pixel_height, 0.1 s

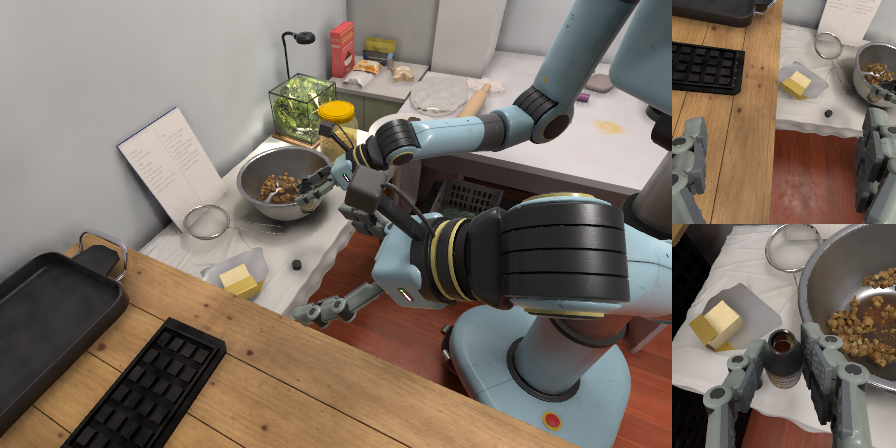R -97 523 599, -82 57 4, 18 19 96, 28. L -27 322 255, -70 56 44, 43 -16 89, 104. Camera 670, -4 71 70, 100 5 0

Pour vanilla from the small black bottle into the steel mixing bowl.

R307214103516486497472 L325263349
